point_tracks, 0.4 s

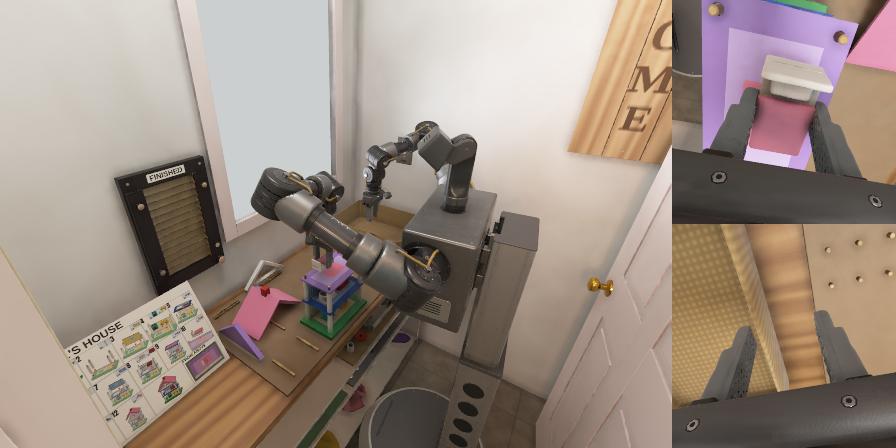R 166 -35 1486, 1 88 48, -58 39 -71, 48. L -45 131 1122, 1 88 47, -79 -28 54, 42. Base. Camera 924, -1 -88 -48
0: (372.3, 191.3, 1.429)
1: (374.8, 212.7, 1.510)
2: (367.3, 218.3, 1.462)
10: (321.2, 230.6, 1.065)
11: (315.3, 257.6, 1.138)
12: (329.0, 263.8, 1.105)
base: (0.000, 0.000, 0.000)

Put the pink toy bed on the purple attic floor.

0: (372.3, 191.3, 1.428)
1: (374.8, 212.7, 1.510)
2: (367.3, 218.3, 1.462)
10: (332.3, 233.4, 1.099)
11: (326.6, 259.7, 1.172)
12: (339.0, 265.0, 1.143)
